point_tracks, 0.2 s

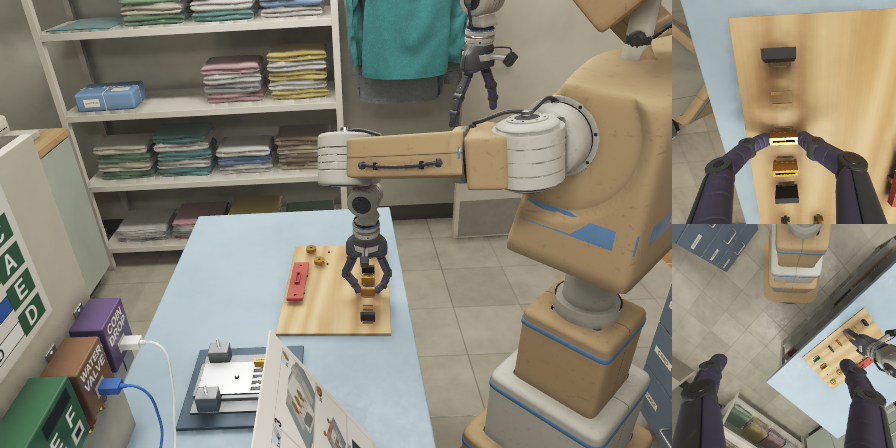R 306 -249 1167, 6 86 50, -74 37 -56, 126, tips 0 -74 146, 0 74 147. L 74 148 1227, 5 86 50, -100 1 8, 28, tips 0 22 147, 0 -22 147. Base. Camera 780, -5 -86 -50
0: (477.2, 55.5, 1.107)
1: (491.9, 102.8, 1.208)
2: (452.4, 119.5, 1.126)
3: (0.000, -0.074, 0.146)
4: (0.000, 0.074, 0.147)
10: (365.6, 242.9, 1.166)
11: (356.4, 286.3, 1.229)
12: (377.0, 286.3, 1.225)
13: (0.000, 0.022, 0.147)
14: (0.000, -0.022, 0.147)
base: (0.000, 0.000, 0.000)

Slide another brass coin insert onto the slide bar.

0: (477.2, 55.4, 1.107)
1: (491.9, 102.8, 1.208)
2: (452.4, 119.4, 1.126)
10: (365.5, 242.7, 1.166)
11: (359.8, 286.1, 1.228)
12: (373.5, 286.1, 1.225)
13: (0.000, 0.008, 0.141)
14: (0.000, -0.002, 0.139)
